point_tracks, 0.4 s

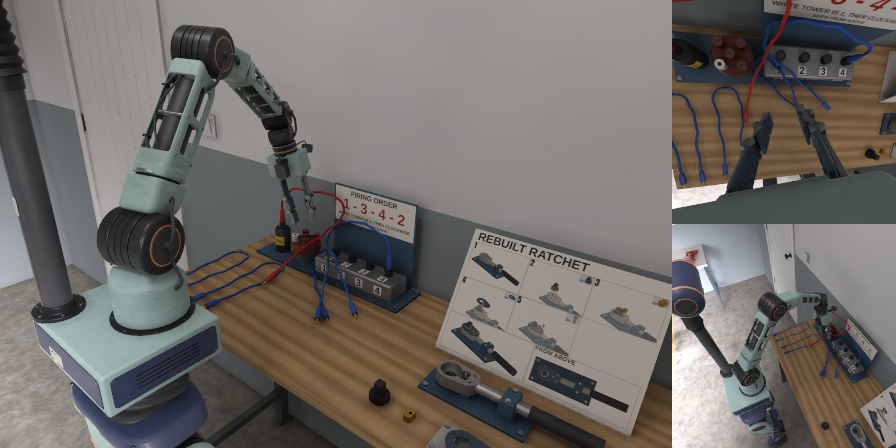R -92 -24 1347, 21 90 39, 90 -3 -43, 43. Base. Camera 737, 1 -92 -40
0: (290.9, 173.5, 1.300)
1: (291.8, 214.6, 1.360)
2: (311.7, 213.8, 1.333)
base: (0.000, 0.000, 0.000)

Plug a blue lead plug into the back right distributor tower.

0: (316.0, 190.1, 1.259)
1: (312.5, 236.7, 1.285)
2: (337.4, 232.7, 1.276)
